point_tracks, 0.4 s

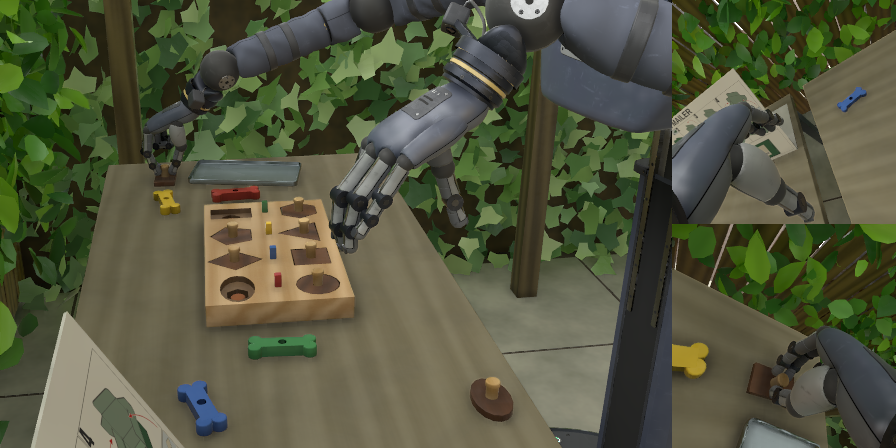R -327 -108 1650, -5 90 43, -99 -9 8, 10, tips 15 34 124, 24 60 125, 7 60 125, -10 40 66, -21 39 60. L 61 -1 804, -1 92 40, 95 -12 29, 96, tips 15 12 123, 21 -106 124, 4 -106 125, -13 -107 122, -28 -104 102. Base. Camera 594, 1 -92 -40
0: (162.3, 106.5, 1.598)
1: (172.4, 167.3, 1.649)
2: (156.9, 165.9, 1.651)
3: (0.015, 0.034, 0.124)
4: (0.024, 0.060, 0.125)
5: (0.007, 0.060, 0.125)
6: (-0.010, 0.040, 0.066)
7: (-0.021, 0.039, 0.060)
10: (405.1, 97.2, 0.756)
11: (456.4, 214.8, 0.821)
12: (341.4, 230.0, 0.787)
13: (0.015, 0.012, 0.123)
14: (0.021, -0.106, 0.124)
15: (0.004, -0.106, 0.125)
16: (-0.013, -0.107, 0.122)
17: (-0.028, -0.104, 0.102)
base: (0.000, 0.000, 0.000)

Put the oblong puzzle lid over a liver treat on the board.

0: (162.3, 104.7, 1.596)
1: (169.7, 165.3, 1.647)
2: (159.5, 164.4, 1.649)
3: (0.016, 0.042, 0.122)
4: (0.023, 0.056, 0.125)
5: (0.006, 0.057, 0.124)
6: (-0.010, 0.040, 0.065)
7: (-0.021, 0.039, 0.058)
10: (405.4, 97.1, 0.756)
11: (456.6, 214.7, 0.821)
12: (341.6, 229.9, 0.787)
